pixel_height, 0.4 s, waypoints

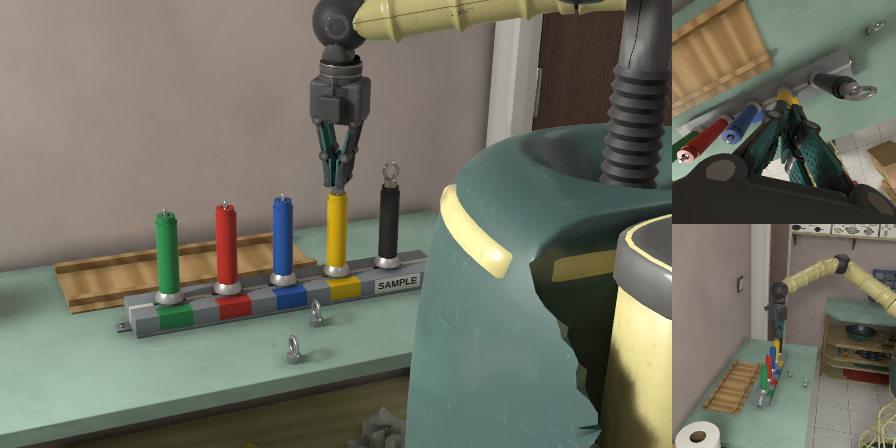R 13 506 1434, 0 100 0, 95 0 -32, 5. Base. Camera 709, 1 38 92, 100 -2 0

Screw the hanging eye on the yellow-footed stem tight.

R338172203500600500495 B500500500
